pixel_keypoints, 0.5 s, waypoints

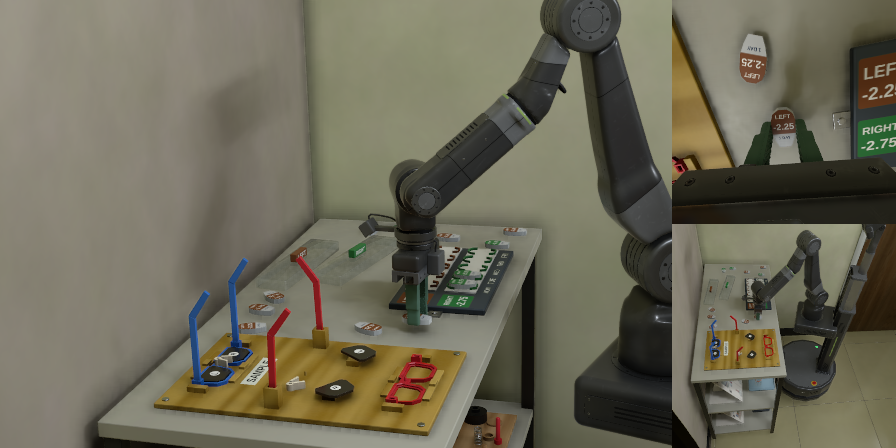R 137 151 1882, 4 96 28, 39 -28 88, 27. Base. Camera 720, -4 -96 -29

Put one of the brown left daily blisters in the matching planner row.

R583469568581571568587560565 B500500500
